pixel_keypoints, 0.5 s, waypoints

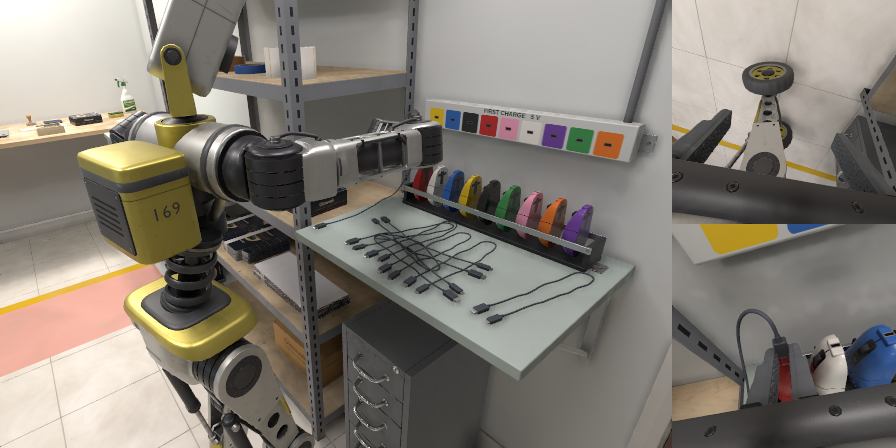R 258 -192 1172, 70 20 69, 61 32 -72, 13. L -430 376 1299, 12 99 6, 80 -13 58, 110. Base. Camera 1408, -3 -90 -43

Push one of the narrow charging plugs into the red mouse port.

R562381501580399506592404496 L363617500387662500348680500 B500500500
